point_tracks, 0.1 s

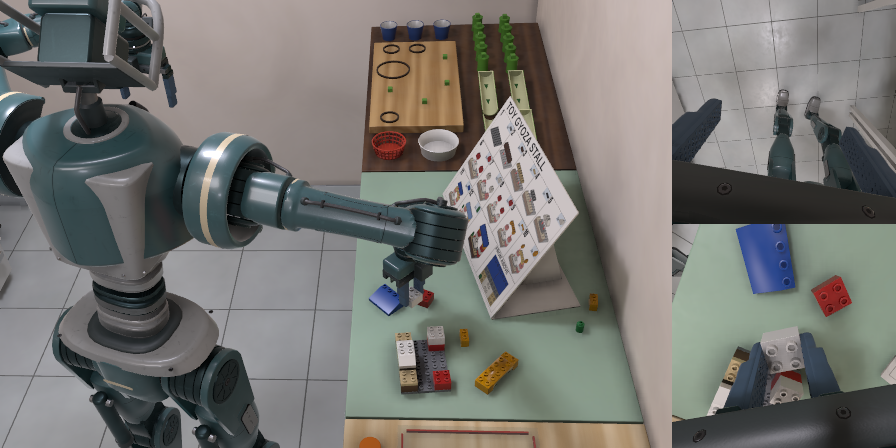R 153 143 1624, 7 75 65, 75 -47 47, 30. L -407 -277 1742, 6 76 65, 92 20 -32, 110. Base. Camera 1257, -6 -75 -65
0: (409.8, 250.2, 1.546)
1: (401.5, 300.0, 1.613)
2: (419.1, 287.2, 1.636)
10: (135.2, 45.9, 1.664)
11: (173.3, 100.2, 1.721)
12: (122.6, 91.1, 1.763)
base: (0.000, 0.000, 0.000)

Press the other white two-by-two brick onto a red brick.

0: (420.5, 269.5, 1.501)
1: (416.3, 315.2, 1.576)
2: (425.2, 311.6, 1.582)
10: (135.2, 45.8, 1.664)
11: (173.3, 100.1, 1.721)
12: (122.5, 91.0, 1.763)
